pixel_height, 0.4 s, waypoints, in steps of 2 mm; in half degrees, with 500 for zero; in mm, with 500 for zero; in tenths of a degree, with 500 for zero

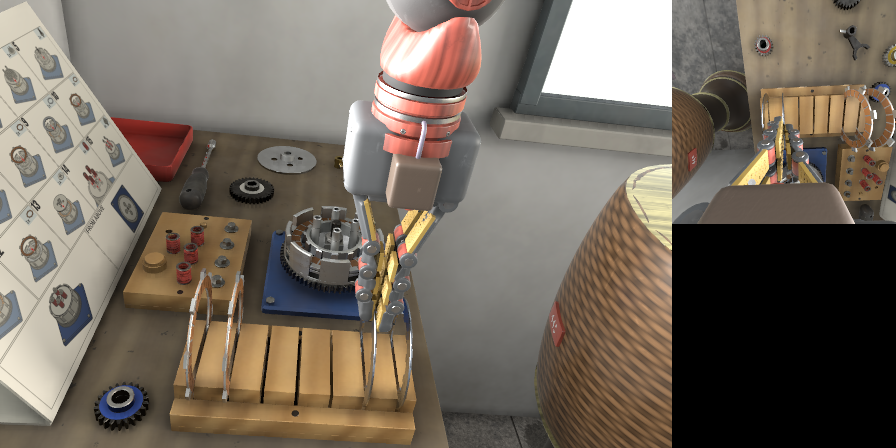R 74 312 358, 0 100 1, -100 0 -1, 1. Base. Camera 1256, 6 55 84, 99 -12 0

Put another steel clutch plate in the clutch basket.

R383264492499501500499 B500500500
